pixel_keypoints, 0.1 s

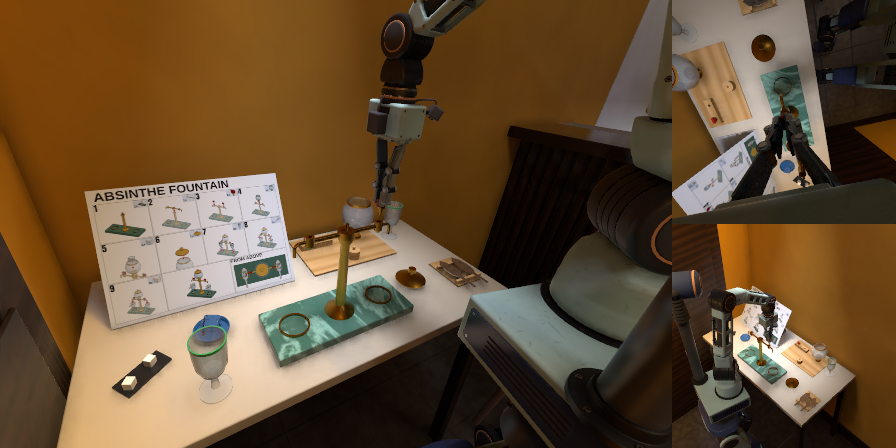R 98 -60 635, -7 88 46, 50 43 -75, 7. Base. Camera 535, 6 -89 -46

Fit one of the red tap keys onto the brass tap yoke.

R555371499543455495548460503
